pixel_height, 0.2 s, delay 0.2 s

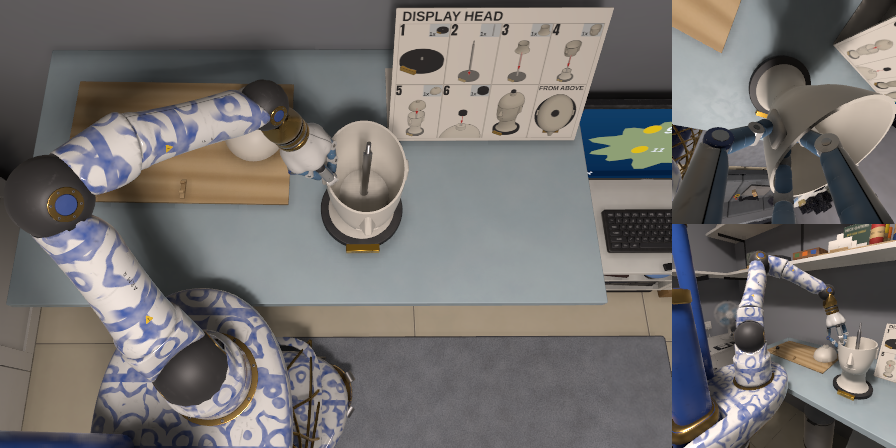R -13 1006 458, 37 93 -1, 93 -37 3, 8, tips 0 -23 147, 5 3 146, -6 3 146. Base. Camera 1213, 0 94 33, 100 0 0

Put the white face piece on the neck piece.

R328170207500503500492t500510496i490495494m510495494 B500500500
